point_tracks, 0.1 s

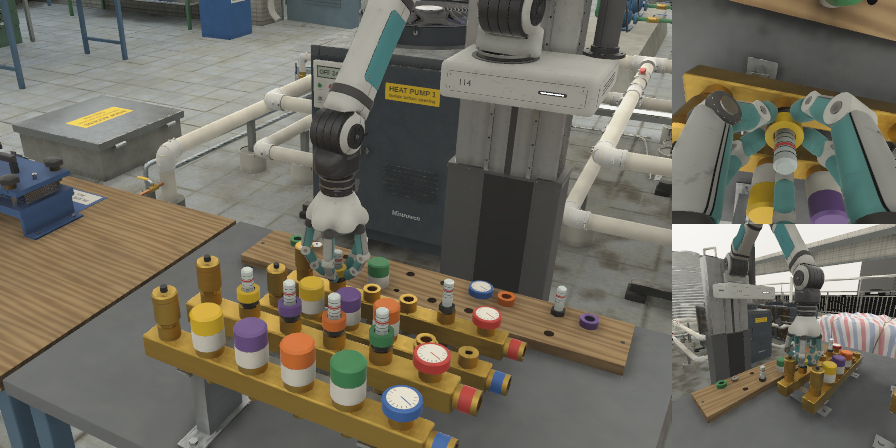R 2 77 1171, 0 89 45, 33 42 -84, 30, tips 0 -23 146, 22 -8 147, 14 19 147, -13 18 147, -21 -8 146. Base. Camera 712, 0 -89 -45
0: (336.2, 205.1, 1.117)
1: (331.5, 260.2, 1.192)
2: (340.8, 273.7, 1.150)
3: (0.000, -0.023, 0.146)
4: (0.022, -0.008, 0.147)
5: (0.014, 0.019, 0.147)
6: (-0.013, 0.018, 0.147)
7: (-0.021, -0.008, 0.146)
base: (0.000, 0.000, 0.000)

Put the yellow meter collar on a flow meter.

0: (335.9, 205.4, 1.117)
1: (331.0, 260.0, 1.193)
2: (340.9, 274.4, 1.149)
3: (0.000, -0.026, 0.146)
4: (0.025, -0.009, 0.147)
5: (0.016, 0.021, 0.147)
6: (-0.015, 0.021, 0.147)
7: (-0.024, -0.009, 0.145)
